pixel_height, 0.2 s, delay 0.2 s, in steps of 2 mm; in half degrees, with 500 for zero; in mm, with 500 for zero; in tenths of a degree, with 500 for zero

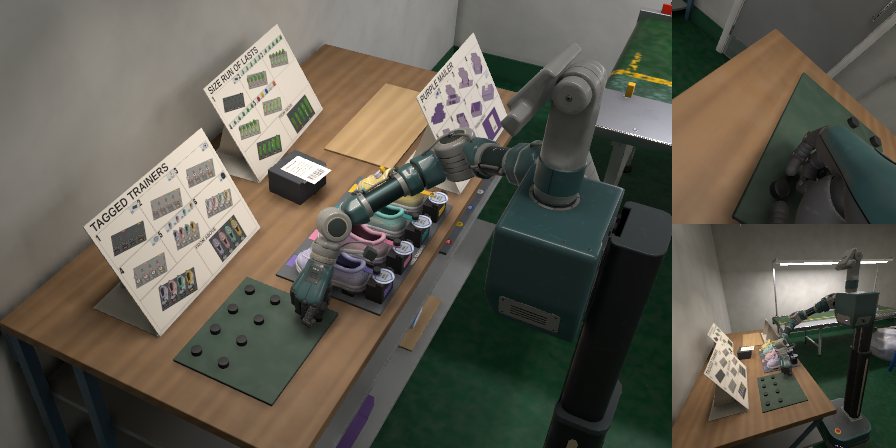R -38 1285 1186, -1 100 0, -47 0 -88, 16, tips 17 25 106, 17 69 107, 6 43 74, -10 40 66, -22 39 59. Base. Camera 2115, 0 65 76, 100 0 0

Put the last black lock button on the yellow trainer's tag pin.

R316319412500500500500t500499499i500500500m500500500r500499500l501501499 B500500500
